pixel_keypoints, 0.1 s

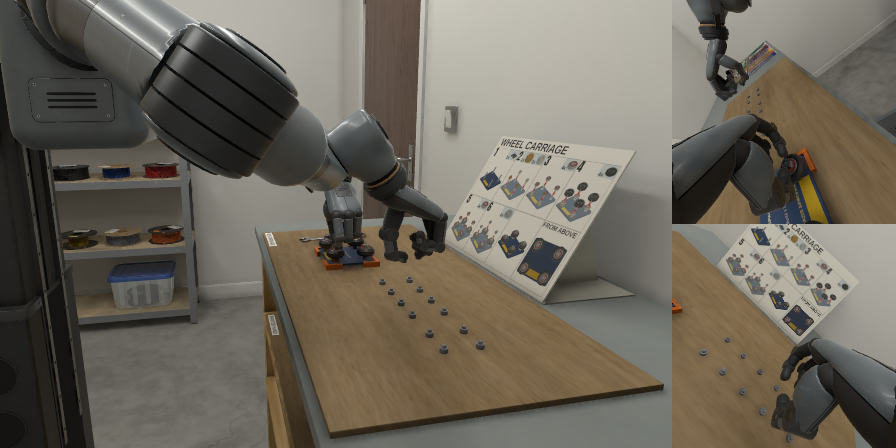R 122 60 799, 0 97 23, 93 -8 37, 8, tips 17 29 108, 25 64 109, 6 43 75, -13 40 66. L 5 49 1054, 0 97 25, -31 -24 92, 6, tips 17 -31 107, 25 -62 109, 6 -44 72, -13 -40 65. Base. Camera 1243, 0 -97 -23

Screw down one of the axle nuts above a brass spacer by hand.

R578443500566557499584553501t499499500i499500500m500500500r500500500 L500449499497532496505536500t500500500i500500500m500500502r500500502 B500500500
